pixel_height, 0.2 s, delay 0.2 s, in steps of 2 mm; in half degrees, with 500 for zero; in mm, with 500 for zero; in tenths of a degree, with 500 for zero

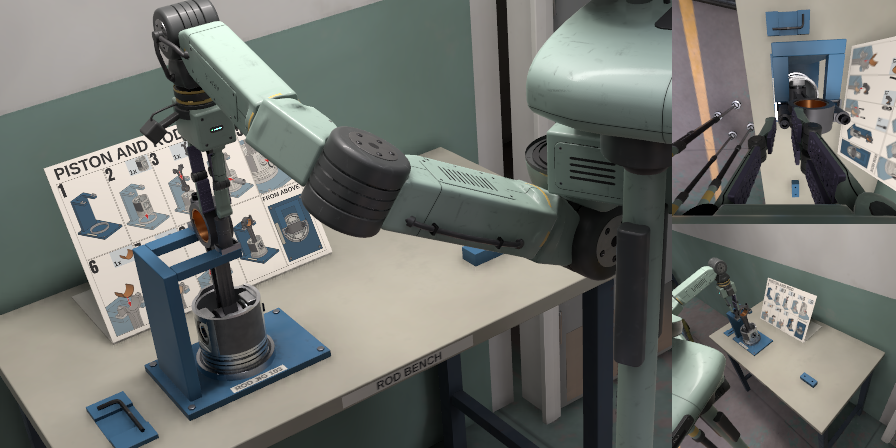R -236 653 1331, 0 100 0, -49 0 87, 19. Base. Camera 1711, -5 47 88, 99 11 0

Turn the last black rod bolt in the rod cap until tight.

R218199529500397500500 B500500500
